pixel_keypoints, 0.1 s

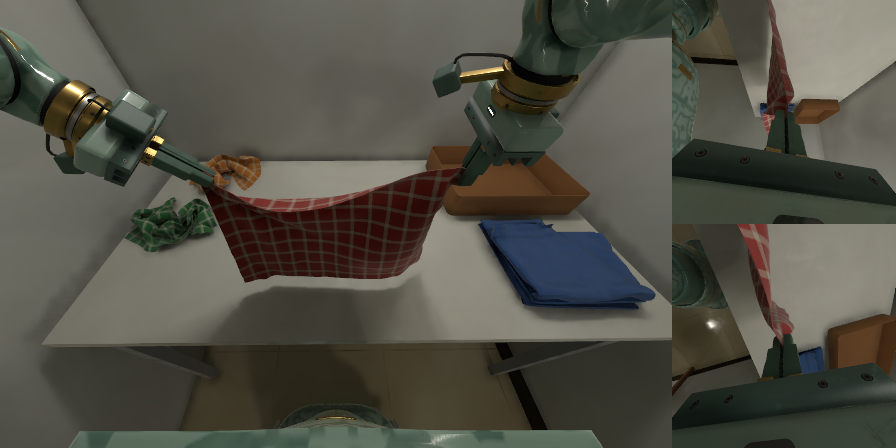R 205 -76 352, 0 52 85, -2 -85 52, 2. L -205 -74 348, 67 38 63, 2 -87 50, 2. Base. Head 0 49. Camera 553, 0 -66 -75

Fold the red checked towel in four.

R682313500631433503626421496 L266351500370422497366434503 B500500500
